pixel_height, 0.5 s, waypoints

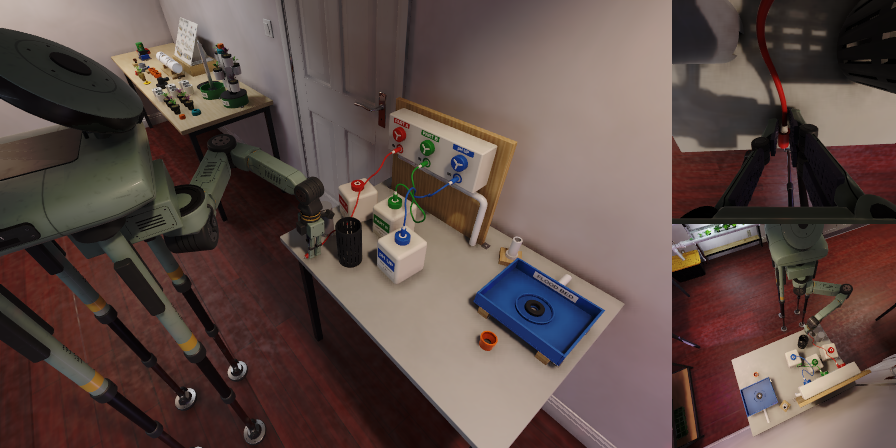R -137 842 794, -7 100 -5, 56 0 -83, 13. Base. Camera 864, -4 67 74, 100 7 0

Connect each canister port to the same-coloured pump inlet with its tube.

R319208171501523455487 B500500500
